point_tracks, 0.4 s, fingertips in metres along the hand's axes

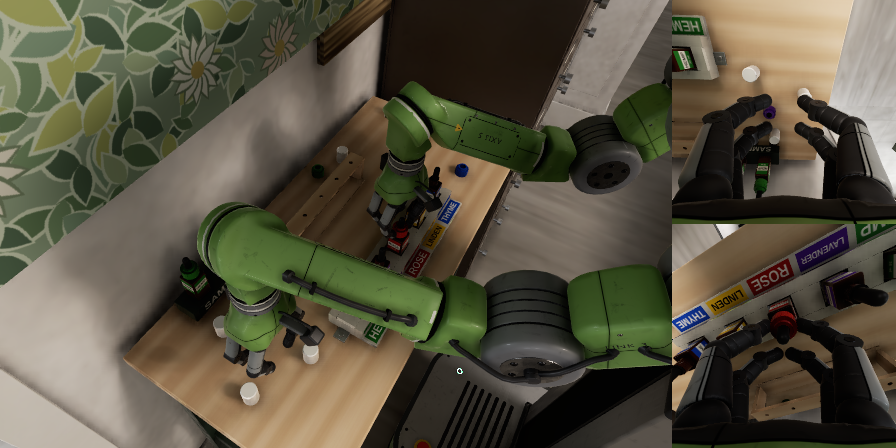R 113 -5 870, -2 63 78, -82 44 -37, 23, tips 18 -20 147, 18 20 147, -18 9 143, -18 -9 143. L -97 177 655, -2 62 78, -53 66 -54, 28, tips 18 22 147, 18 -22 147, -18 -22 147, -18 22 147. Base. Camera 763, 2 -62 -78
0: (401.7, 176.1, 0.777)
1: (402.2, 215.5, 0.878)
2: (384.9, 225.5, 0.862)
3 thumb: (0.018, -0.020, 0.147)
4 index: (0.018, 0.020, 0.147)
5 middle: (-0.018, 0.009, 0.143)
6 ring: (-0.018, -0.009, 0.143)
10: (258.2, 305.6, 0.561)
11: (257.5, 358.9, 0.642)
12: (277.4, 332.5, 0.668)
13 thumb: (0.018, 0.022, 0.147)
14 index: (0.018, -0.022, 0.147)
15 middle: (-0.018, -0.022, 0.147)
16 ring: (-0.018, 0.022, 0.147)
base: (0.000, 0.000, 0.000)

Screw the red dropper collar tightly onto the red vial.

0: (410.4, 176.1, 0.779)
1: (408.6, 221.8, 0.870)
2: (393.9, 218.4, 0.875)
3 thumb: (0.018, -0.013, 0.145)
4 index: (0.018, 0.009, 0.144)
5 middle: (-0.018, 0.012, 0.144)
6 ring: (-0.018, -0.012, 0.144)
10: (258.4, 305.4, 0.561)
11: (257.7, 358.7, 0.642)
12: (277.6, 332.4, 0.667)
16 ring: (-0.018, 0.021, 0.147)
